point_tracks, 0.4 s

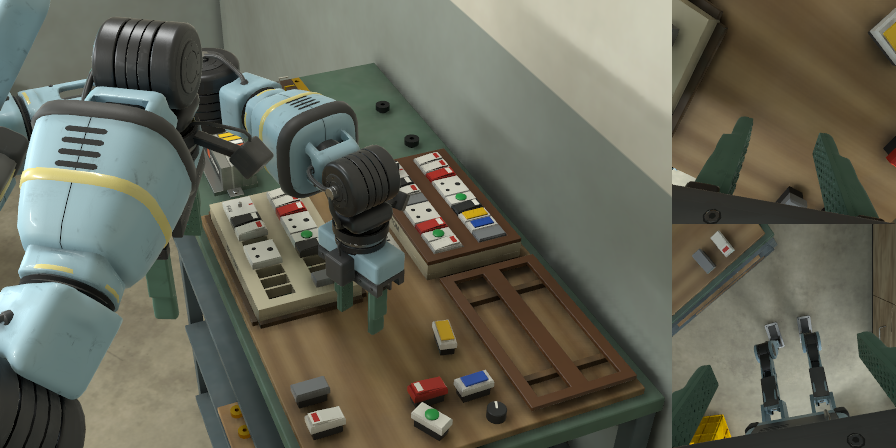R -147 36 907, 2 79 61, -7 61 -79, 110. L 32 115 1268, 1 80 60, 66 45 -61, 49. Base. Camera 934, -2 -80 -60
0: (161.6, 153.8, 0.835)
1: (190.8, 219.4, 0.959)
2: (163.6, 308.5, 0.856)
10: (359.7, 238.6, 1.195)
11: (377.2, 324.5, 1.247)
12: (341.8, 298.0, 1.288)
base: (0.000, 0.000, 0.000)

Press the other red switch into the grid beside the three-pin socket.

10: (392.8, 261.1, 1.160)
11: (416.6, 340.4, 1.223)
12: (364.3, 328.9, 1.241)
